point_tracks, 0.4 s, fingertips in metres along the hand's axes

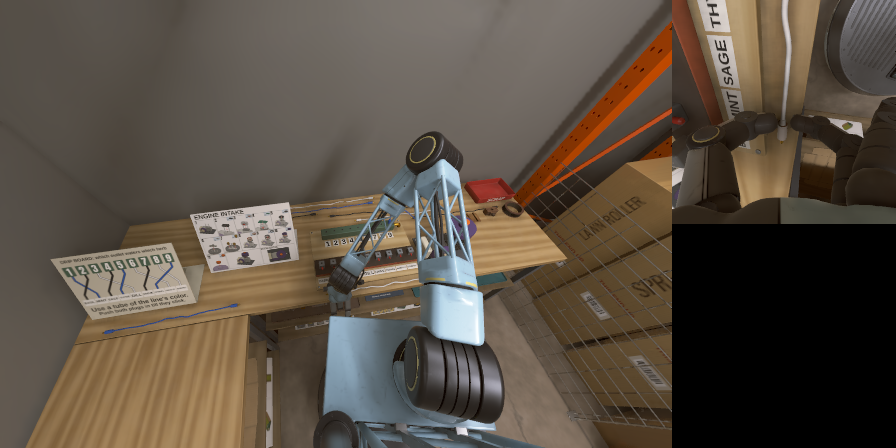R 0 312 1011, -10 45 89, 17 89 -43, 15, tips 0 -20 158, 30 123 159, 0 18 161, -30 124 157. Base. Head 3 53. Camera 1005, 0 -60 -80
0: (337.9, 286.8, 0.905)
1: (334.4, 288.2, 1.019)
2: (335.7, 296.1, 1.004)
3 thumb: (0.000, -0.020, 0.158)
4 index: (0.030, 0.123, 0.159)
5 middle: (0.000, 0.018, 0.161)
6 ring: (-0.030, 0.124, 0.157)
base: (0.000, 0.000, 0.000)
head: (0.054, 0.925)

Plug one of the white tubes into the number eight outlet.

0: (337.9, 287.6, 0.907)
1: (334.4, 289.1, 1.020)
2: (335.6, 296.3, 1.007)
3 thumb: (0.000, -0.018, 0.157)
4 index: (0.030, 0.125, 0.156)
5 middle: (0.000, 0.015, 0.160)
